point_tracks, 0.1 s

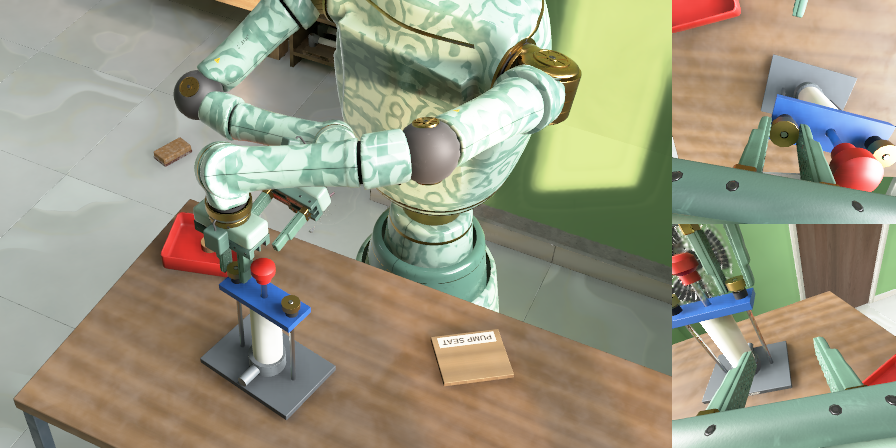R -125 15 1740, -59 74 -32, -79 -44 44, 64. L -158 70 1615, 0 71 71, 81 42 -42, 29. Base. Camera 1394, 1 -71 -70
0: (303.8, 180.3, 1.778)
1: (280.4, 243.1, 1.722)
2: (242.9, 221.3, 1.758)
10: (228.9, 213.2, 1.530)
11: (246.6, 274.5, 1.604)
12: (223.0, 261.0, 1.625)
base: (0.000, 0.000, 0.000)

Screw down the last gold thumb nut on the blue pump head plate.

0: (304.0, 180.4, 1.778)
1: (280.5, 243.3, 1.721)
2: (243.1, 221.4, 1.758)
10: (228.6, 213.6, 1.530)
11: (248.9, 276.3, 1.602)
12: (220.3, 260.1, 1.627)
